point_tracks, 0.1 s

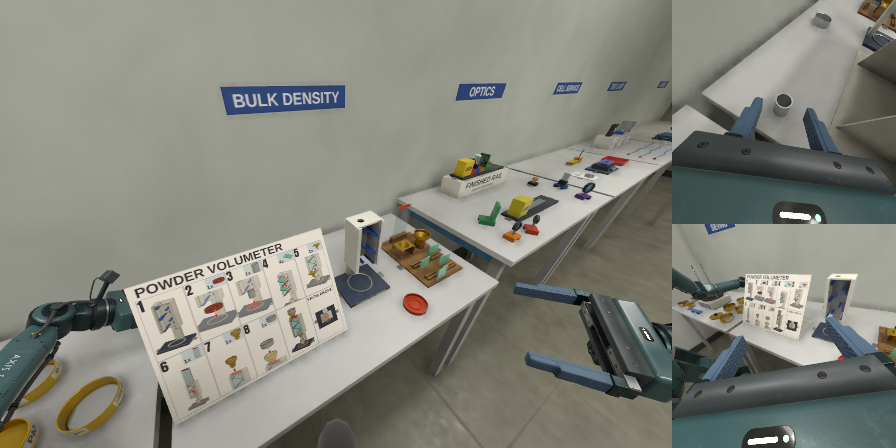R 291 145 336, -89 -9 46, 42 -57 70, 110. L -471 217 632, 51 9 86, 80 33 -51, 58. Base. Camera 607, 0 -84 -54
0: (651.0, 347.2, 0.281)
1: (538.1, 363.9, 0.290)
2: (521.5, 286.4, 0.382)
10: (110.1, 310.2, 0.530)
11: (174.3, 306.9, 0.613)
12: (162.7, 293.0, 0.652)
base: (0.000, 0.000, 0.000)

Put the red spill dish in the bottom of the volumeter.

10: (117.4, 314.6, 0.544)
11: (179.1, 311.0, 0.627)
12: (167.4, 297.1, 0.667)
